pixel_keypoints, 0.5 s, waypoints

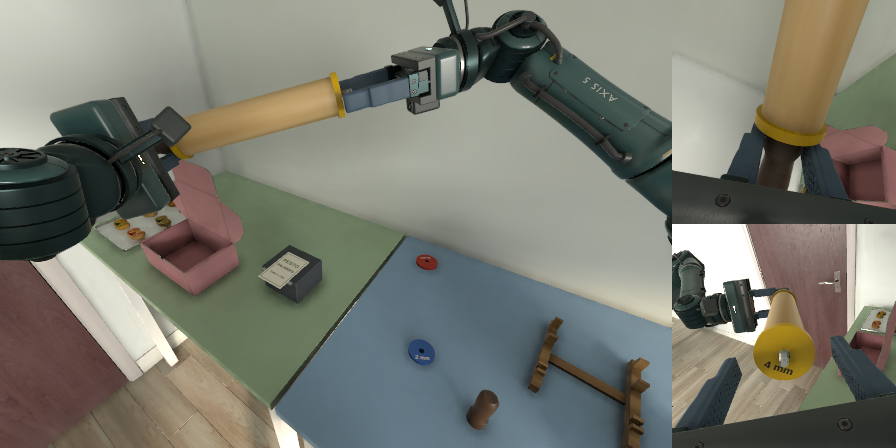R 17 -169 360, -97 25 6, -10 -56 82, 83. L -228 -112 374, -7 -47 88, 25 84 48, 32. Base. Head -6 34. Camera 581, 0 -82 -57

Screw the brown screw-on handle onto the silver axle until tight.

R649299483570377537551348503 L272413496335384477327362516 B500500500
